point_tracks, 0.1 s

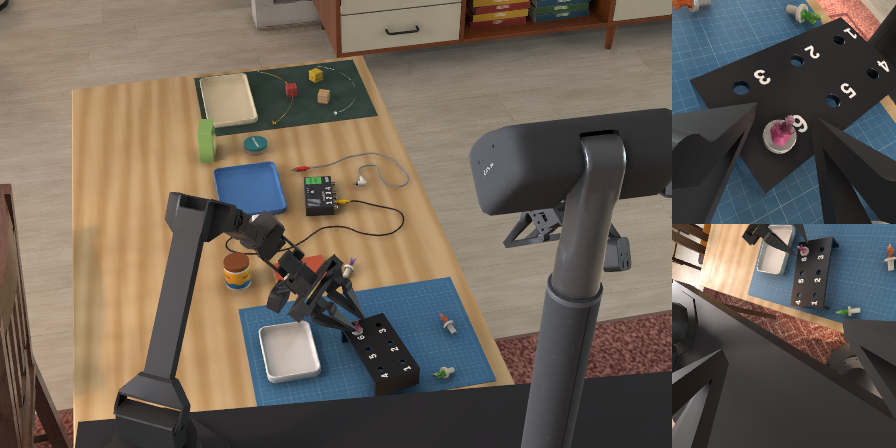R 283 27 1520, -67 50 55, 61 -5 79, 66. L 31 173 1781, 73 68 13, -41 58 -71, 33. Camera 2050, -1 -78 -63
0: (585.1, 200.9, 1.454)
1: (508.0, 243.0, 1.485)
2: (533.9, 239.1, 1.554)
10: (303.5, 275.1, 1.765)
11: (346.6, 329.8, 1.762)
12: (358.4, 310.6, 1.800)

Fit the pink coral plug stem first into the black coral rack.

0: (585.2, 201.1, 1.454)
1: (508.1, 243.2, 1.485)
2: (533.9, 239.3, 1.554)
10: (303.6, 279.8, 1.770)
11: (346.5, 334.4, 1.767)
12: (358.3, 315.3, 1.804)
